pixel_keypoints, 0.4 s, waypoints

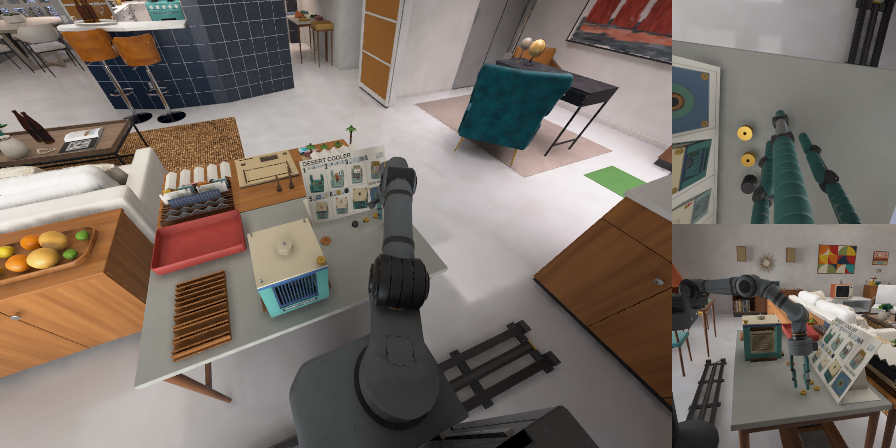R 239 -25 1131, 12 58 81, 94 20 -28, 48. Base. Camera 874, 0 -67 -74

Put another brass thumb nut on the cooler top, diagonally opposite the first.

R550475531542496528556501529
